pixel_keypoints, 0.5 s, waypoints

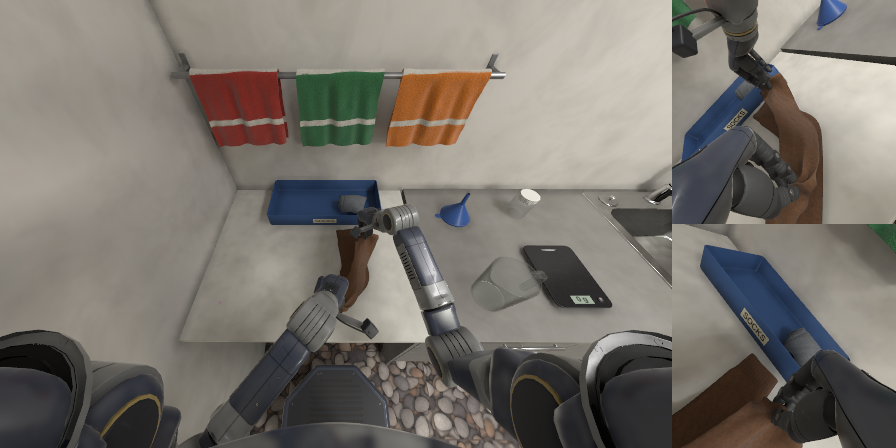R 95 32 760, -1 60 80, -37 -75 55, 0, tips 14 37 125, 19 52 126, 3 51 127, -13 47 122, -28 48 109. L 6 213 618, 1 60 80, -28 77 -58, 0, tips 16 -36 125, 21 -51 126, 6 -50 126, -12 -47 122, -28 -49 110. Base. Head 0 52. Camera 985, 0 -62 -79

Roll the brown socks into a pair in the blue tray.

R520486549518521543516514543t505533484i501482492m502488494r500500500l500500500 L490590558491619550492609549t503467485i498521491m499511494r500499500l500500500
